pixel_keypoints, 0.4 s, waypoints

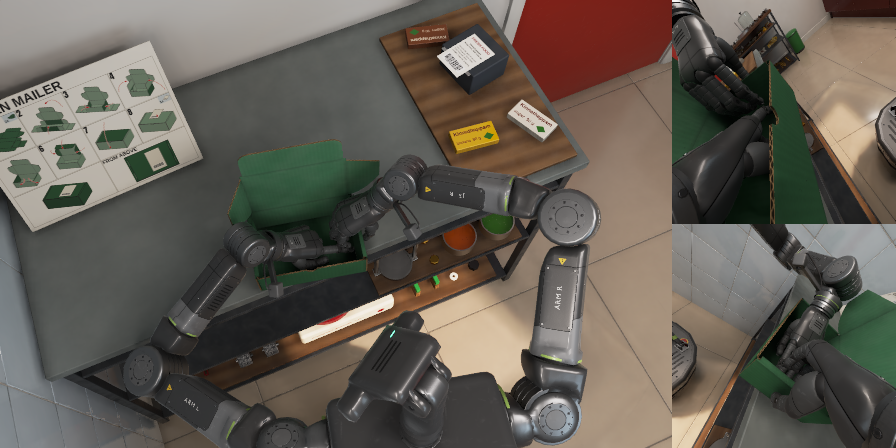R 43 32 1389, 4 41 91, -96 27 -8, 26, tips 15 26 125, 21 67 125, 4 67 125, -12 68 122, -27 70 110. L -57 89 1443, 8 39 92, -92 39 -9, 0, tips 32 -79 86, 29 -142 98, 6 -40 64, -10 -37 59, -22 -37 54. Base. Camera 2191, -4 -41 -91

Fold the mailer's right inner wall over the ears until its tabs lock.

R518486500528518500510524501t500500499i500500500m500500500r500500500l500500500 L468531504470563504478557504t499493487i498498499m500500500r500500500l500499501 B500500500
